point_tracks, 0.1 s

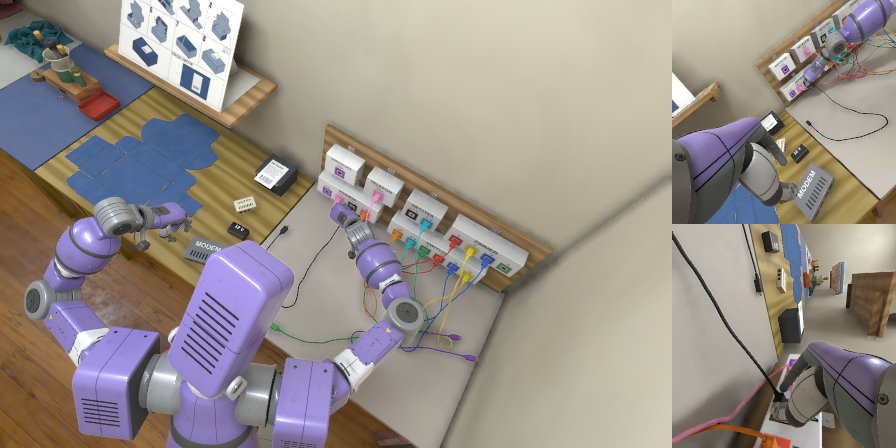R 40 -39 1377, 31 -20 93, -85 -50 18, 9, tips 16 30 124, 16 64 125, 7 45 63, -10 43 56. L -434 27 1082, -9 50 86, -66 61 -43, 15, tips 15 -25 124, 15 -68 125, 6 -43 75, -10 -40 67. Base. Camera 1251, 10 -50 -86
0: (336.0, 218.3, 1.265)
1: (349.9, 214.0, 1.374)
2: (342.8, 210.0, 1.379)
3: (0.016, 0.030, 0.124)
4: (0.016, 0.064, 0.125)
5: (0.007, 0.045, 0.063)
6: (-0.010, 0.043, 0.056)
10: (167.0, 209.7, 0.979)
11: (173.6, 236.7, 1.075)
12: (184.2, 228.7, 1.090)
13: (0.015, -0.025, 0.124)
14: (0.015, -0.068, 0.125)
15: (0.006, -0.043, 0.075)
16: (-0.010, -0.040, 0.067)
base: (0.000, 0.000, 0.000)

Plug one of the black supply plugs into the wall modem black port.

0: (332.8, 221.2, 1.266)
1: (348.4, 215.7, 1.372)
2: (341.2, 211.4, 1.378)
3: (0.017, 0.030, 0.124)
5: (0.007, 0.045, 0.065)
6: (-0.010, 0.042, 0.058)
10: (167.1, 209.7, 0.979)
11: (173.6, 236.7, 1.075)
12: (184.3, 228.7, 1.090)
13: (0.015, -0.025, 0.125)
14: (0.016, -0.068, 0.126)
15: (0.006, -0.043, 0.074)
